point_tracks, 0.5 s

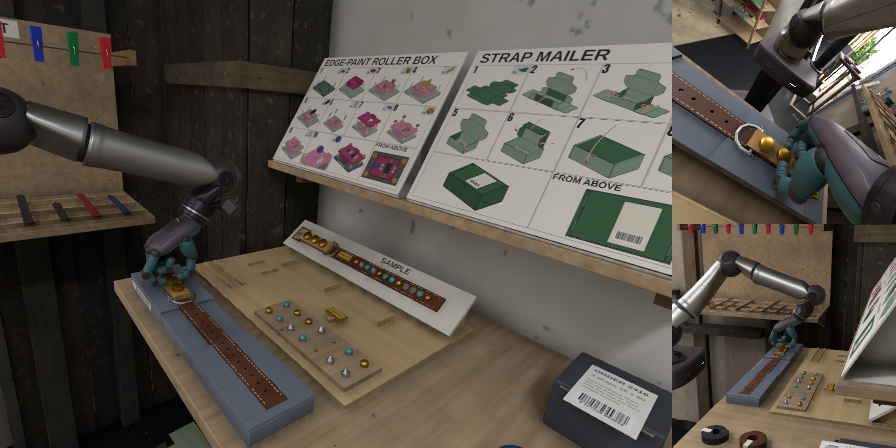R -327 120 765, -8 95 30, -73 15 -67, 8, tips 17 30 106, 18 63 107, 6 43 71, -10 40 64, -21 39 57. Base. Camera 402, 8 -95 -30
0: (167.4, 226.3, 0.730)
1: (177.7, 281.8, 0.774)
2: (163.3, 285.4, 0.756)
3: (0.017, 0.030, 0.106)
4: (0.018, 0.063, 0.107)
5: (0.006, 0.043, 0.071)
6: (-0.010, 0.040, 0.064)
7: (-0.021, 0.039, 0.057)
base: (0.000, 0.000, 0.000)

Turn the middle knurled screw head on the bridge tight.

0: (168.8, 225.8, 0.730)
1: (178.6, 283.6, 0.765)
2: (164.8, 282.3, 0.766)
3: (0.017, 0.029, 0.106)
4: (0.018, 0.064, 0.108)
6: (-0.010, 0.040, 0.063)
7: (-0.021, 0.039, 0.056)
